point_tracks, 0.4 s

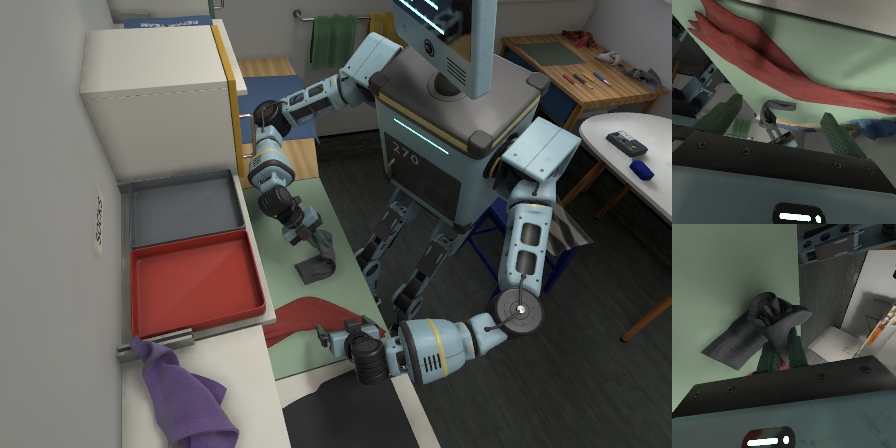R -38 65 1196, 61 61 51, 77 -60 -20, 12. L 16 256 1022, -26 -12 96, -96 14 -24, 110. Base. Camera 1012, 10 -65 -75
0: (295.6, 219.9, 1.136)
1: (318.1, 247.8, 1.199)
2: (326.2, 241.5, 1.193)
10: (356.0, 342.9, 0.908)
11: (316.6, 328.9, 1.007)
12: (365.4, 318.8, 1.038)
base: (0.000, 0.000, 0.000)

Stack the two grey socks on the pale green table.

0: (285.4, 232.8, 1.128)
1: (314.7, 252.0, 1.198)
2: (320.3, 246.2, 1.190)
10: (356.0, 343.0, 0.908)
11: (316.6, 329.0, 1.007)
12: (365.4, 318.9, 1.038)
